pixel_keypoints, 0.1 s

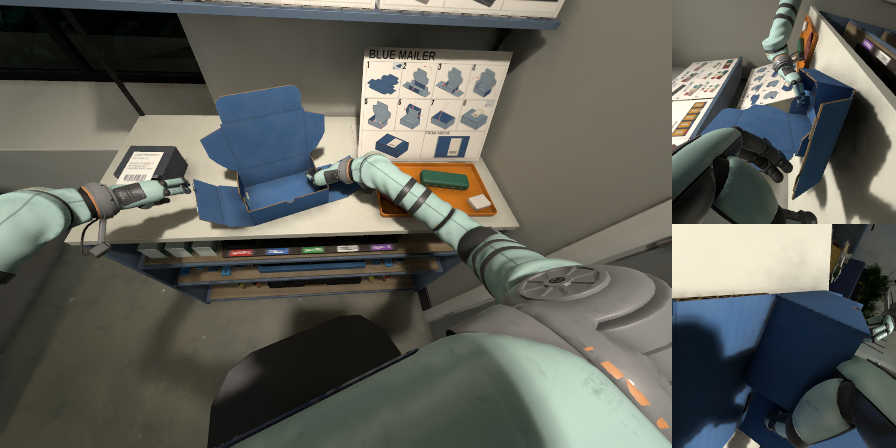R -63 -154 667, -44 -43 79, -86 45 -23, 0, tips 13 34 104, 18 44 106, 5 43 105. L -367 -66 515, -3 -11 99, -89 46 3, 40, tips 13 -13 104, 18 -66 105, 3 -66 105. Base. Camera 531, 6 -51 -86

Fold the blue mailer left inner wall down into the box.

R495446516481422509475426509t503526486i498480489m500492495 L295453503330463502351447502t500500500i500500500 B500500500
